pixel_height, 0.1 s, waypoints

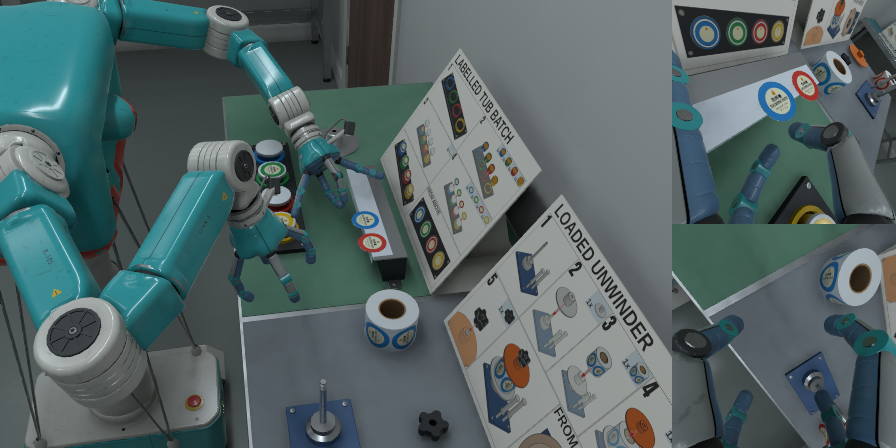R -75 726 712, 31 95 -1, 45 -15 -88, 93, tips 0 -53 123, 53 0 123, 0 53 123, -53 0 123. L 23 803 993, 48 50 -72, 20 -86 -47, 16, tips 0 15 123, 97 0 108, 0 -15 123, -96 0 109. Base. Camera 883, 1 66 75, 100 -2 0

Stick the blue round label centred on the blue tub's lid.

R278275157501500500501t500500500i500500500m500500500r500500500 L341199081500500500499t500500500i500500500m500500500r500500500 B500500500
